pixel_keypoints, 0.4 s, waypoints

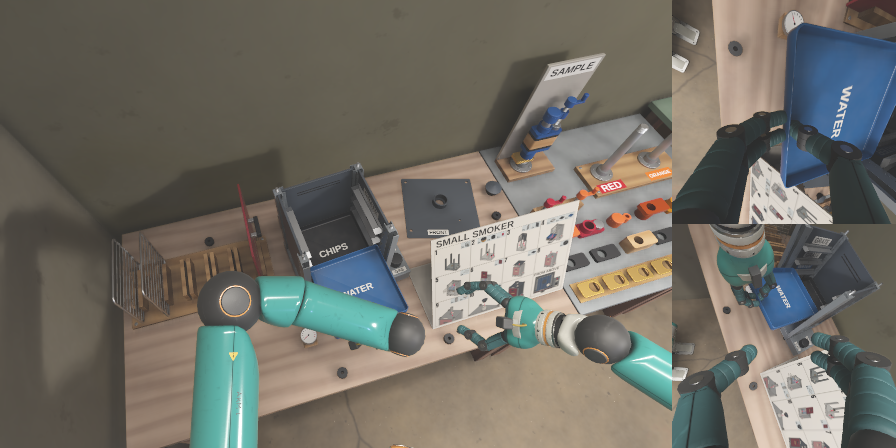R 259 172 786, -63 -2 78, 9 -99 5, 60, tips 0 -39 146, 12 38 146, -12 38 147. L 87 233 910, -13 18 97, -34 -93 13, 0, tips 0 11 144, 12 -4 145, -12 -4 146. Base. Camera 1109, 1 -51 -86

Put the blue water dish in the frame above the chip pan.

R688646500627659500630596500t500500500i500500500m500500500 L532594553519590546522601546t500467476i500519491m500521489 B500500500
